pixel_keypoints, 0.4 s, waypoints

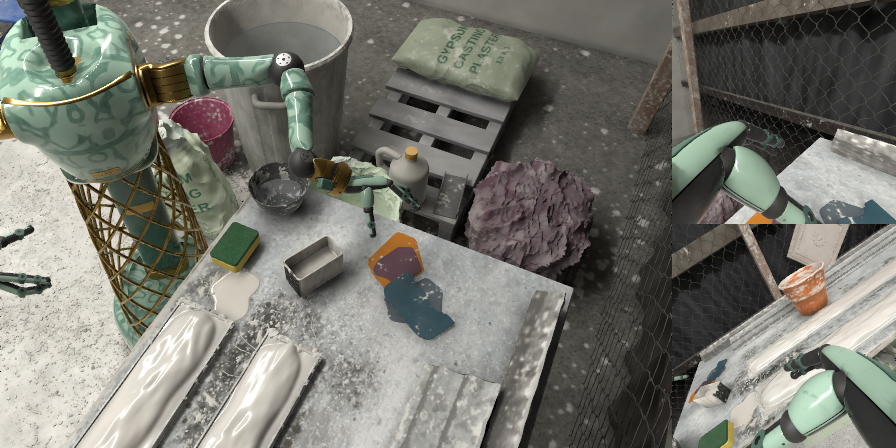R -491 53 962, 80 -19 57, 43 85 -31, 81, tips 13 -10 103, 18 89 104, 3 90 105. L 110 -9 1111, 49 87 10, -84 50 -19, 81, tips 13 10 103, 18 -89 104, 3 -89 105. Camera 1789, -2 -60 -80

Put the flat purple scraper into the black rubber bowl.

R128574500193507500209587500 L549448528560547536597504543
